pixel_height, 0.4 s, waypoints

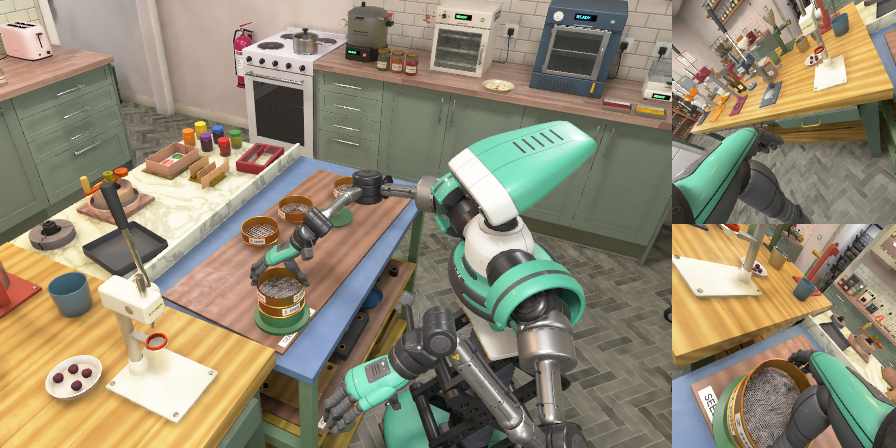R -136 913 1011, 0 100 -3, -100 1 4, 96, tips 16 -26 116, 21 118 117, 4 118 120, -13 113 118, -28 107 101. L 62 756 518, 0 100 0, 99 0 17, 96, tips 15 12 123, 21 -106 124, 4 -106 125, -13 -107 122, -28 -104 102. Base. Camera 1051, 1 57 82, 100 -2 0

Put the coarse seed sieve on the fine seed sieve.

R281273159500501500500t499490490i500513489m500512489r501515488l498516485 L362408295 B500500500
